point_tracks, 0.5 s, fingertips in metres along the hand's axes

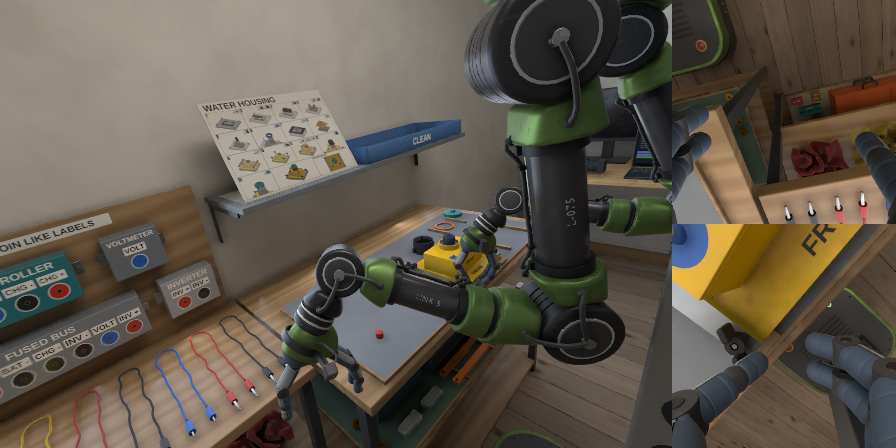R 394 152 902, 7 93 36, 100 -4 -8, 28, tips 0 -20 145, 12 24 147, -12 24 147. L -24 297 548, 15 93 34, -91 26 -31, 109, tips 0 64 146, 12 -63 147, -12 -63 147. Base. Camera 586, -16 -92 -35
0: (477.2, 237.8, 0.859)
1: (464.7, 276.5, 0.904)
2: (482.0, 276.0, 0.900)
3 thumb: (0.000, -0.020, 0.145)
4 index: (0.012, 0.024, 0.147)
5 middle: (-0.012, 0.024, 0.147)
10: (308.5, 338.7, 0.507)
11: (285.0, 411.1, 0.528)
12: (354.5, 379.2, 0.568)
13 thumb: (0.000, 0.064, 0.146)
14 index: (0.012, -0.063, 0.147)
15 middle: (-0.012, -0.063, 0.147)
base: (0.000, 0.000, 0.000)

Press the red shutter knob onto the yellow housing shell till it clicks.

0: (464.1, 237.8, 0.872)
1: (451.6, 276.0, 0.917)
2: (470.3, 275.5, 0.913)
3 thumb: (0.000, -0.025, 0.145)
5 middle: (-0.012, 0.024, 0.146)
10: (308.4, 338.7, 0.508)
11: (284.8, 411.2, 0.528)
12: (354.4, 379.2, 0.568)
